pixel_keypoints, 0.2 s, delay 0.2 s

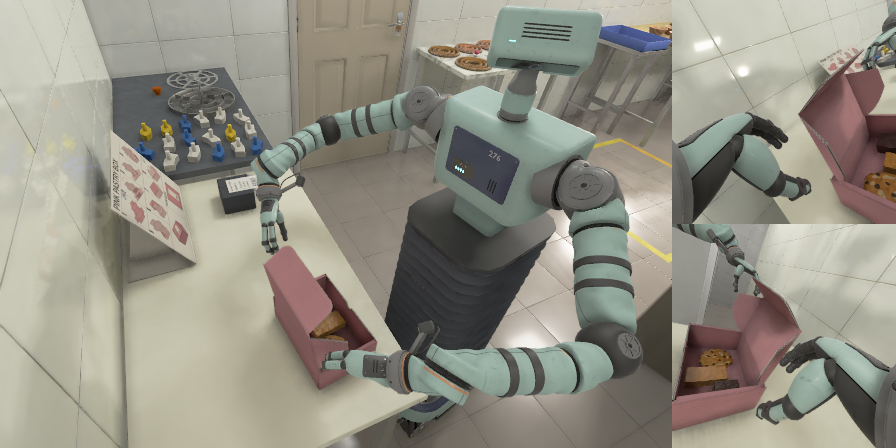R -143 49 955, 25 89 37, -24 43 -87, 55, tips 13 5 105, 18 73 105, 3 73 105. L 19 260 696, -34 39 86, 94 22 27, 54, tips 13 -6 104, 17 -73 105, 3 -73 105. Base. Camera 871, 5 -74 -67

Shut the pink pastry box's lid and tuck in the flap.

R414461498437524472417538462t500500500i500500500m500501500 L536724501521719507486709499t500501500i500500500m500500501 B500500500
